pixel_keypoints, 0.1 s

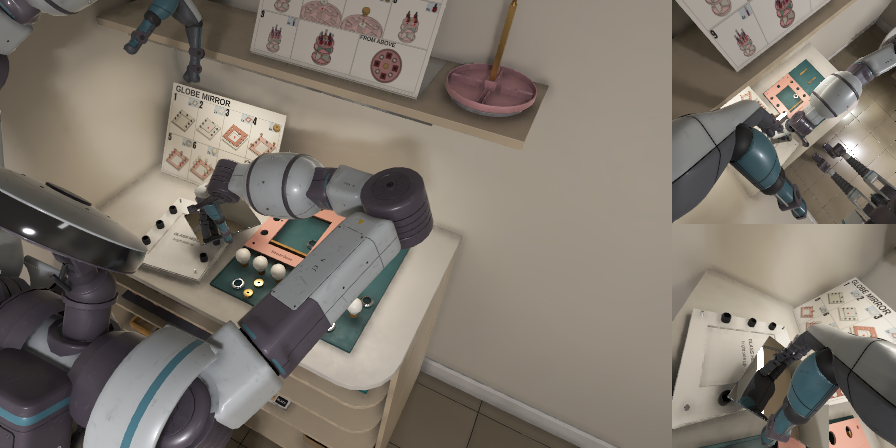R -335 -6 1309, 0 69 72, -57 -59 57, 119, tips 21 -17 150, 30 134 152, 6 131 154. L -337 -322 922, -30 95 8, -53 -10 -84, 119, tips 21 14 152, 30 -130 154, 6 -130 154. Base. Camera 1017, 3 -71 -70

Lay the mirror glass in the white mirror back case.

R360450496382516503356479491t501515504i500488504m500496501 L346166500 B500500500
